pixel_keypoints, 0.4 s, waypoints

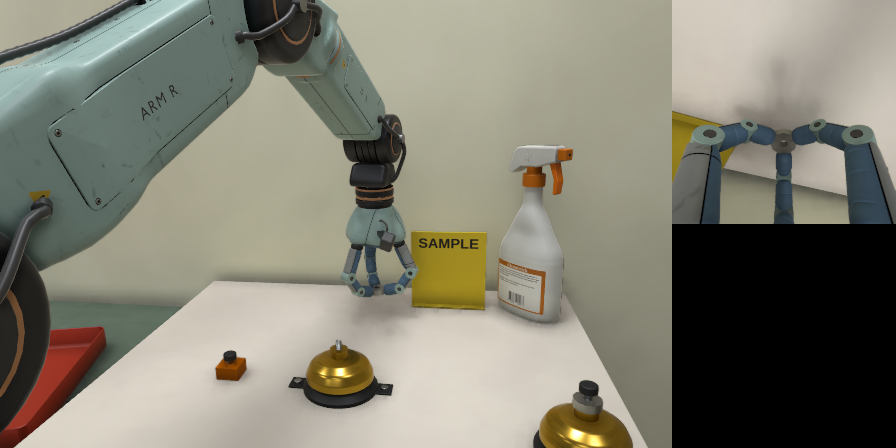R 67 113 867, 4 96 26, -92 -6 39, 21, tips 0 -19 132, 16 9 132, -15 9 131. Base. Camera 362, -4 -97 -25

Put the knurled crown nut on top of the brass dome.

R522489373533608386516609367t500507496i490494493m510495493
